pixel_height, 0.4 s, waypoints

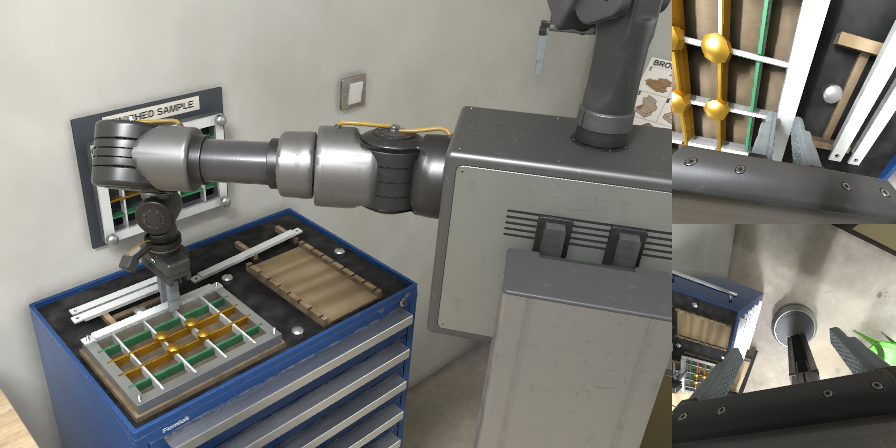R 436 353 1213, 0 100 0, 96 0 -26, 110. L -311 812 1120, 0 100 0, -66 0 75, 20. Base. Camera 850, 1 49 87, 100 -3 0

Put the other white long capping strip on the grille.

R572071497 L170299041500500500514 B500500500
